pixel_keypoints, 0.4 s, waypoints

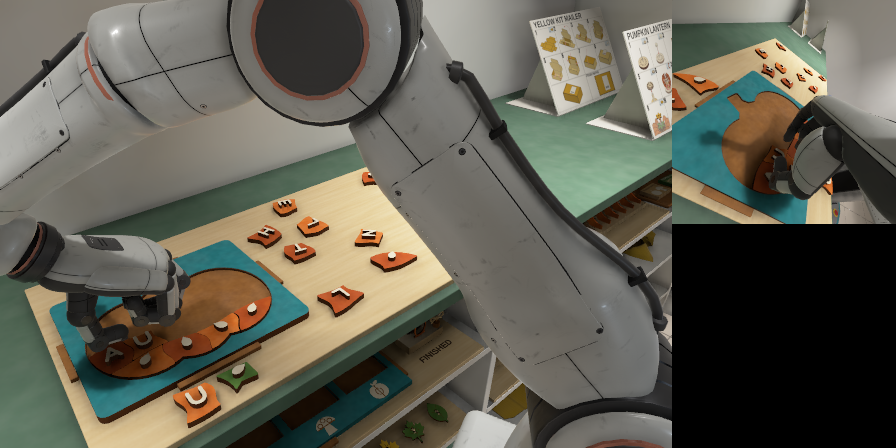R -263 146 689, 4 83 56, 77 -38 51, 19, tips 24 37 155, 24 92 156, 9 63 98, -14 58 87, -31 57 78. Base. Camera 1313, -3 -86 -50

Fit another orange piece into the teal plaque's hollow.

R360480601368590588381570594t500504499i500500500m500499507r500500506l501498506 B500500500
